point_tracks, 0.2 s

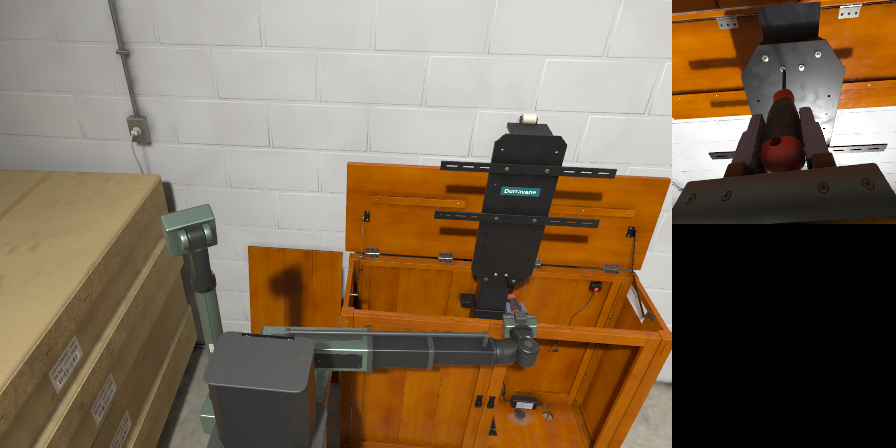R 582 276 1655, 11 -56 82, -99 3 15, 33. Base. Camera 2097, 0 -83 -55
0: (521.0, 335.4, 1.557)
1: (522.3, 307.9, 1.652)
2: (505.4, 308.0, 1.659)
base: (0.000, 0.000, 0.000)

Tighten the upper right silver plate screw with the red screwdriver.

0: (520.6, 333.8, 1.563)
1: (519.7, 308.5, 1.663)
2: (507.8, 304.5, 1.659)
